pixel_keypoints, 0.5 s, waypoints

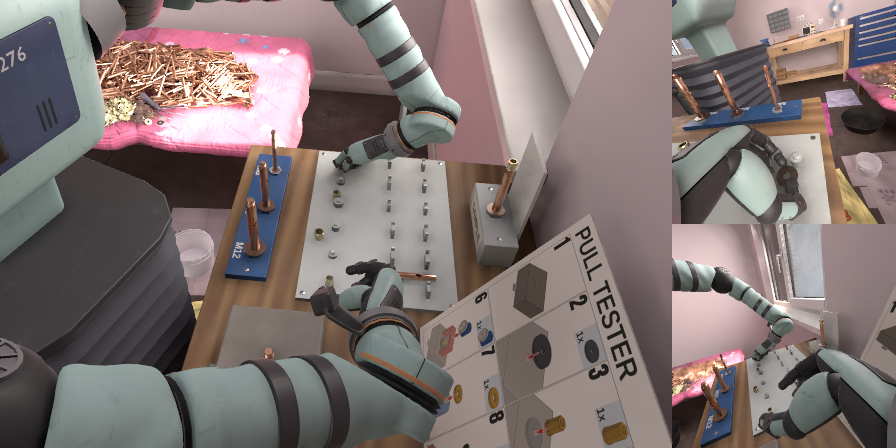R 5 67 617, -61 -4 79, 70 -50 52, 21, tips 13 16 104, 13 62 106, 5 37 62. L 31 -114 1031, -25 26 93, 90 -29 32, 10, tips 15 -22 91, 15 -53 92, 5 -36 58. Base. Camera 668, 4 -69 -72

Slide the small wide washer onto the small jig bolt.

R578607500492597502514572498t500501500i500500500m500500500 L536362488521400488511404490t500497498i501504498m500500500 B500500500
